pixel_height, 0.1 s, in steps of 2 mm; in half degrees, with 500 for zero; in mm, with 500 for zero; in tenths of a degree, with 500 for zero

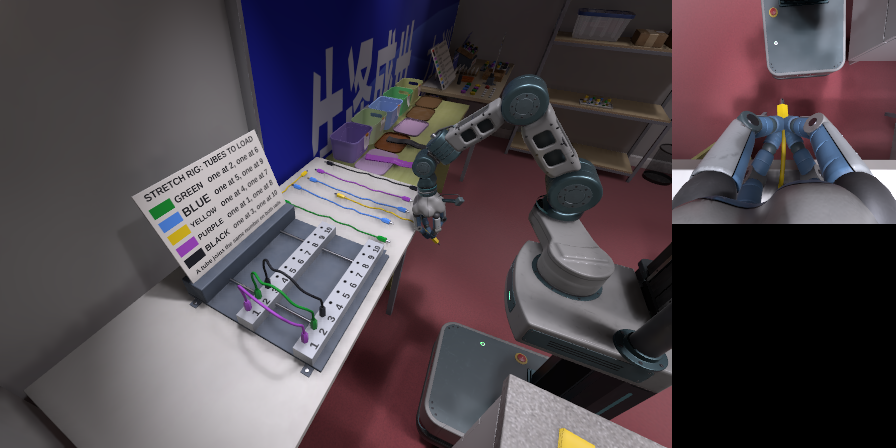R 337 723 788, 24 96 -13, -94 19 -28, 4, tips 0 -10 157, 10 0 159, 0 13 160, -14 0 160. Base. Camera 1515, 1 66 75, 100 -1 0

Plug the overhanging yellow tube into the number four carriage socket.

R430231396500500500496t500506498i489500495m500486493r514500494 B500500500
